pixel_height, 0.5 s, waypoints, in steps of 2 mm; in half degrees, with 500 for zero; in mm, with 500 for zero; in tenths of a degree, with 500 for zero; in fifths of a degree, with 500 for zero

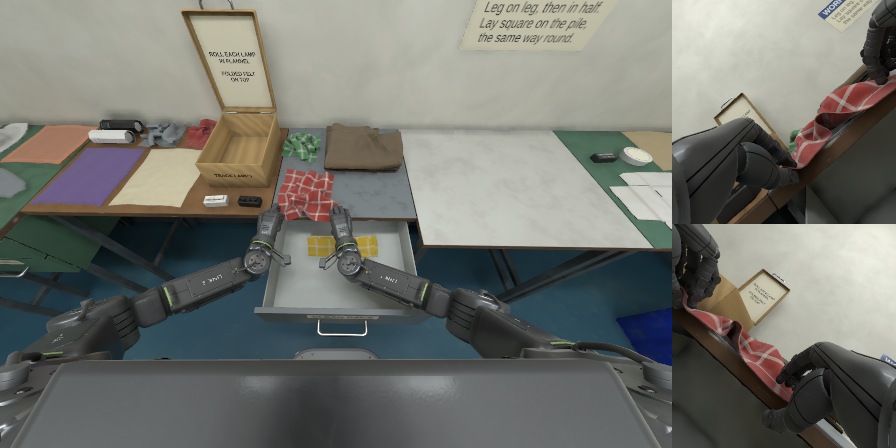R -9 609 430, -16 64 75, -14 -77 63, 35, tips 13 13 105, 18 58 105, 4 63 105, -10 61 102, -23 63 92. L -180 601 431, 9 66 74, -9 75 -66, 7, tips 12 -32 106, 18 -43 106, 3 -60 105, -11 -41 103, -23 -43 92. Base. Head 0 56. Camera 1389, 0 83 56, 100 0 0

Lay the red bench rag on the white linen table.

R332217392503502501482t500510500i500489500m500490500r500490500l500490500 L280216394500500500493t502478492i498512495m500506499r500499500l500499500 B500500500 E499500
